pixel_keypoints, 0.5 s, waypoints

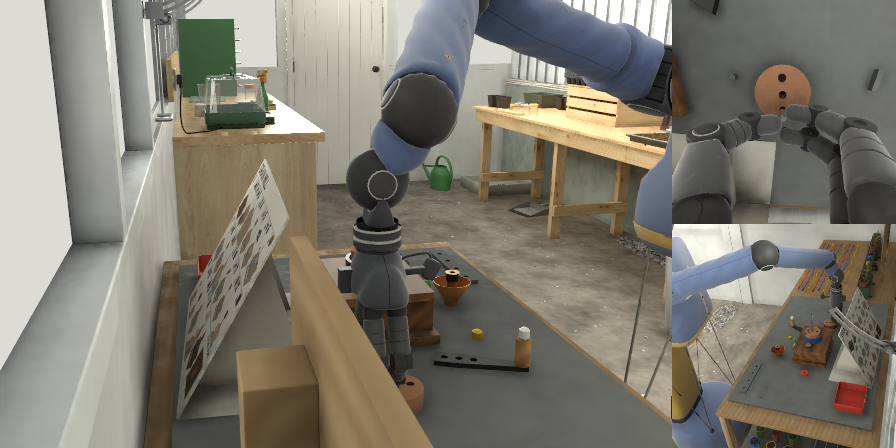R 53 199 886, 1 96 27, 22 26 -94, 0, tips 0 -14 159, 15 10 161, -15 5 158. Base. Camera 487, -1 -96 -27

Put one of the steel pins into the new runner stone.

R540600502537722501542733501t500503498i500494497m500500500 B500500500
